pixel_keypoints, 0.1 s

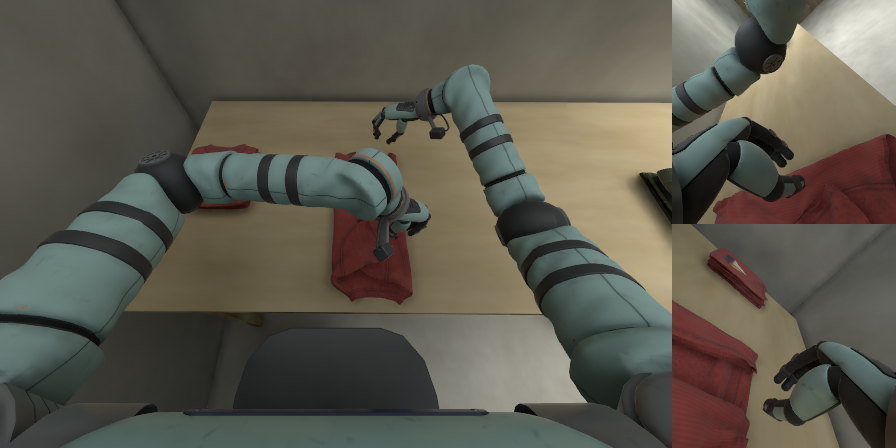R 128 -231 597, -18 39 90, -88 -48 3, 20, tips 13 23 104, 18 56 105, 4 56 105. L 135 18 452, 1 49 87, -94 29 -16, 21, tips 13 -23 104, 17 -56 105, 4 -56 105. Base. Head 0 50. Camera 496, 0 -49 -87

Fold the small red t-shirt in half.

R568309500557378499538361502t500488500i500511500m500511500 L579452499547512495573498503t500511500i500489500m500489500 B500500500
